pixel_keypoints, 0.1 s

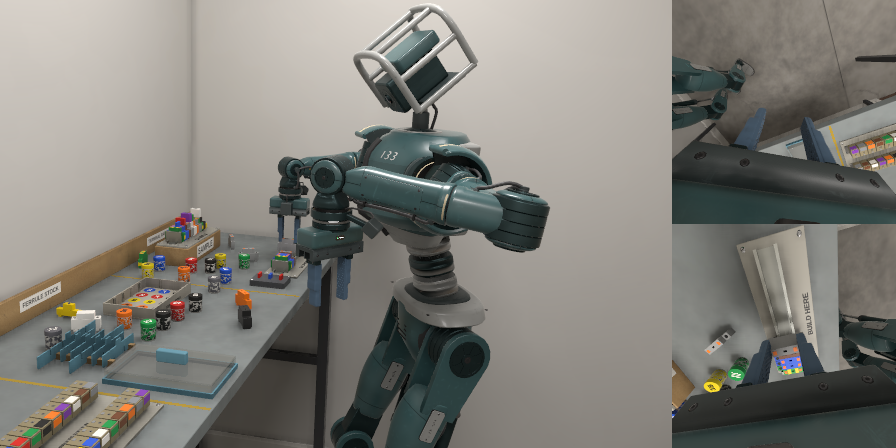R -140 42 1970, -5 97 22, 98 9 -18, 35. L -12 122 1143, -3 97 23, -76 12 -64, 50. Base. Camera 1457, 4 -97 -23

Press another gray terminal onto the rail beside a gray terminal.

R453471501445529501458532502 L494503500 B500500500
